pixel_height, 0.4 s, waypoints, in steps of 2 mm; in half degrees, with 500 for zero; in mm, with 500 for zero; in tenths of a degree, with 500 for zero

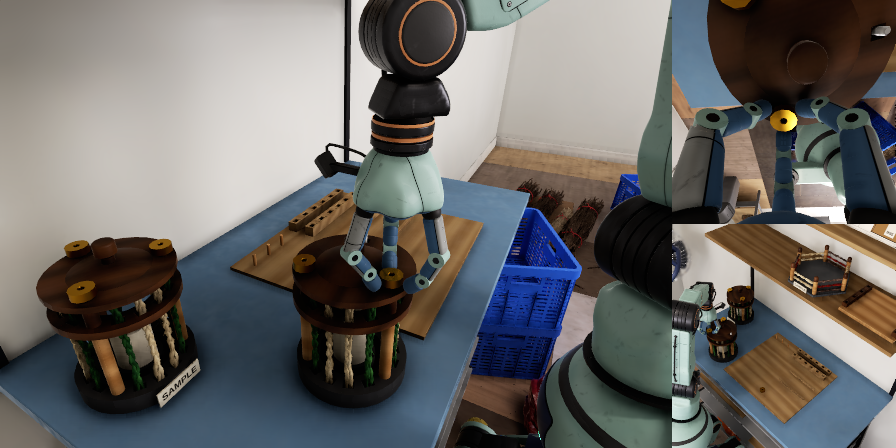R 63 267 384, 0 100 0, 90 0 44, 30, tips 0 -23 146, 20 10 146, -21 11 147. Base. Camera 1258, 0 47 88, 100 0 0

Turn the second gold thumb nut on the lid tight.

R391267500500402500503t500499500i501501500m499501500 B500500500
